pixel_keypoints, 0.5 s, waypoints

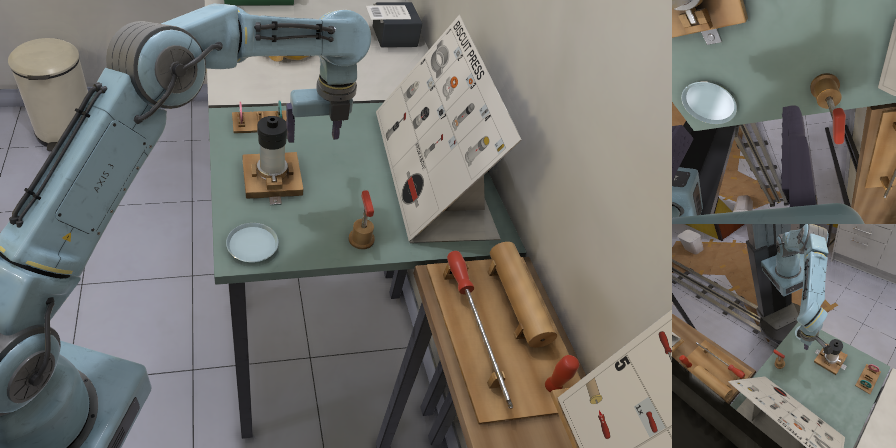R -6 -170 1103, -7 67 74, 98 -10 19, 72. Base. Camera 1690, 8 -67 -74

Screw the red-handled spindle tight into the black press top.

R528319501510420482529377520 B500500500
